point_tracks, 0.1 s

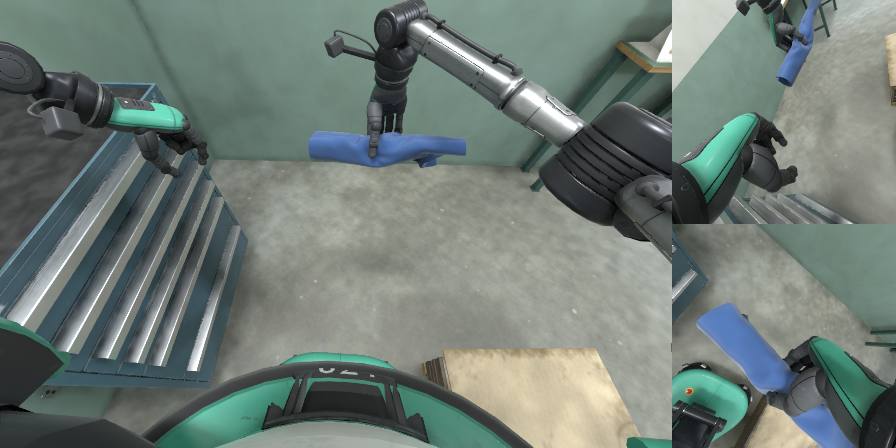R 82 -160 551, -4 93 37, 8 -37 93, 24, tips 20 18 125, 21 61 127, 4 54 126, -13 53 121, -28 51 109. L -275 -110 473, 1 56 83, -76 54 -36, 20, tips 15 -22 124, 16 -72 125, 6 -43 74, -10 -41 66, -21 -39 60. Base. Head 4 52. Camera 526, -1 -55 -83
0: (378.8, 87.1, 0.506)
1: (373.5, 150.4, 0.531)
2: (372.3, 148.4, 0.572)
3: (0.020, 0.018, 0.125)
4: (0.021, 0.061, 0.127)
5: (0.004, 0.054, 0.126)
6: (-0.013, 0.053, 0.121)
7: (-0.028, 0.051, 0.109)
10: (147.0, 102.7, 0.373)
11: (176.4, 169.1, 0.466)
12: (197.5, 159.1, 0.480)
13: (0.015, -0.022, 0.124)
14: (0.016, -0.072, 0.125)
15: (0.006, -0.043, 0.074)
16: (-0.010, -0.041, 0.066)
17: (-0.021, -0.039, 0.060)
base: (0.000, 0.000, 0.000)
head: (0.064, 0.903)

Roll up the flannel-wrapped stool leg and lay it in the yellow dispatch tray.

0: (378.9, 86.8, 0.506)
1: (373.3, 149.8, 0.538)
2: (372.5, 148.5, 0.565)
3: (0.016, 0.041, 0.120)
4: (0.020, 0.046, 0.122)
5: (0.004, 0.047, 0.123)
6: (-0.012, 0.052, 0.121)
7: (-0.027, 0.050, 0.109)
10: (147.2, 102.6, 0.373)
11: (176.7, 169.0, 0.466)
12: (197.6, 159.0, 0.480)
14: (0.015, -0.071, 0.125)
15: (0.006, -0.044, 0.074)
17: (-0.021, -0.039, 0.059)
base: (0.013, 0.000, 0.000)
